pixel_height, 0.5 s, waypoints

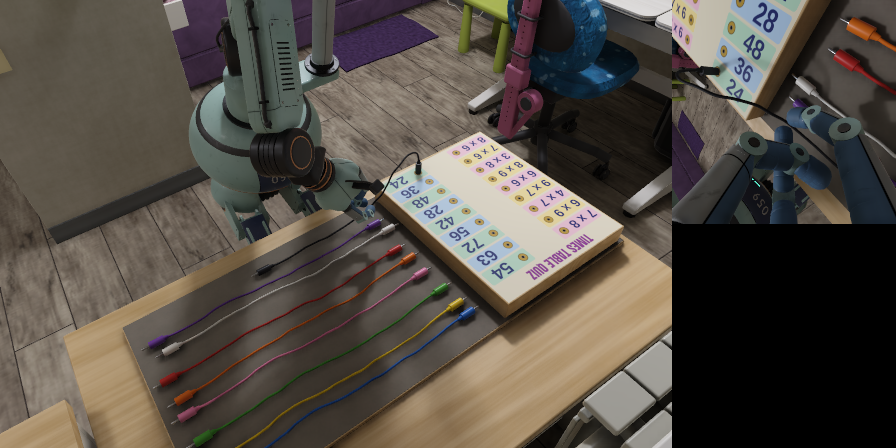R 14 687 709, 51 79 35, -66 62 -43, 19, tips 0 29 102, 10 6 147, -10 6 146. Base. Camera 780, -5 72 69, 100 7 0

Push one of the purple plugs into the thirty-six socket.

R361224046509500485501t500500500i500499499m500500500 B500500500
